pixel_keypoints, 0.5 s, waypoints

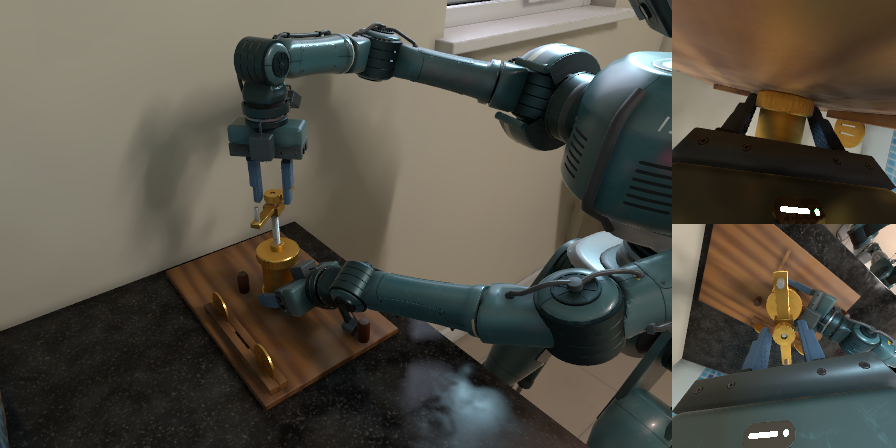R -102 -48 767, 0 86 52, 99 7 -12, 38. L -100 119 867, -62 12 78, -69 38 -61, 70. Base. Camera 586, -1 -85 -52

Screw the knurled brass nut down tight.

R431348500423464470449445529 L483593499428611503461581496 B500500500
